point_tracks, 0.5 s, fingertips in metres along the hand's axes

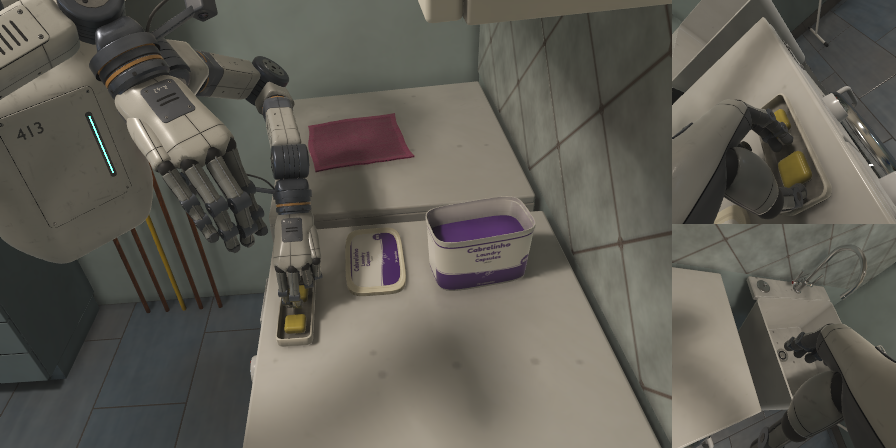R -120 -18 563, 11 79 61, 70 37 -61, 96, tips 15 -12 123, 21 106 124, 4 106 125, -13 107 122, -28 104 102. L -72 113 954, 11 78 62, 1 -62 78, 44, tips 15 -17 124, 24 -76 125, 7 -76 125, -10 -40 66, -21 -39 60. Camera 690, -11 -79 -61
0: (187.2, 98.0, 0.491)
1: (189.1, 186.7, 0.599)
2: (252.9, 226.5, 0.528)
3 thumb: (0.015, -0.012, 0.123)
4 index: (0.021, 0.106, 0.124)
5 middle: (0.004, 0.106, 0.125)
6 ring: (-0.013, 0.107, 0.122)
7 little: (-0.028, 0.104, 0.102)
10: (282.5, 235.0, 0.880)
11: (295.2, 274.6, 0.979)
12: (292.8, 300.7, 0.929)
13 thumb: (0.015, -0.017, 0.124)
14 index: (0.024, -0.076, 0.125)
15 middle: (0.007, -0.076, 0.125)
16 ring: (-0.010, -0.040, 0.066)
17 little: (-0.021, -0.039, 0.060)

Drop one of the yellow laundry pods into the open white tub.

0: (187.2, 98.2, 0.491)
1: (189.1, 186.8, 0.599)
2: (252.8, 226.6, 0.528)
10: (283.3, 239.2, 0.886)
11: (295.9, 278.5, 0.984)
12: (293.6, 303.9, 0.935)
13 thumb: (0.015, -0.020, 0.124)
14 index: (0.024, -0.073, 0.125)
15 middle: (0.007, -0.073, 0.125)
